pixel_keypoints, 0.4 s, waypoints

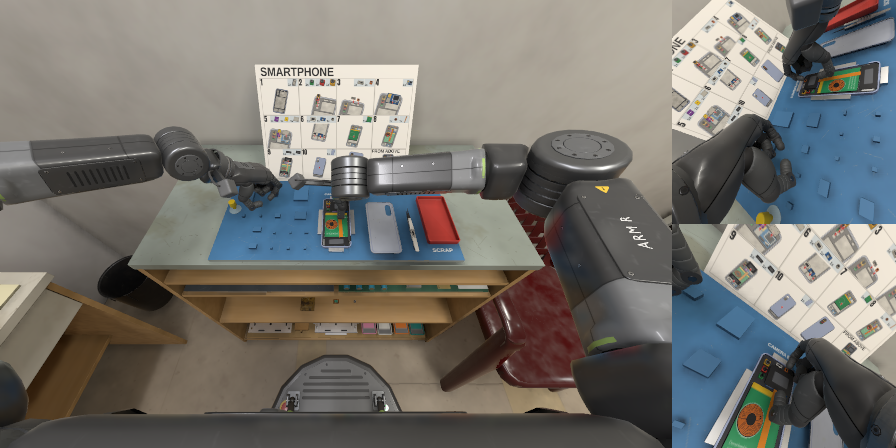R 13 -48 636, 0 59 80, 3 -80 59, 22, tips 17 21 106, 17 73 108, 7 44 69, -10 41 60, -22 40 54. L -179 -53 597, 0 60 80, -71 56 -43, 6, tips 18 -32 106, 18 -63 108, 6 -43 74, -10 -40 66, -22 -39 60. Base. Head 0 50. Camera 495, 0 -61 -79

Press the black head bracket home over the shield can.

R505420499504478503504465496t500505500i501493500m500500506r500499506l501499505 L416411500424473497434463503t500500500i500500500m500500500r500500500l500500500 B500500500 E499499
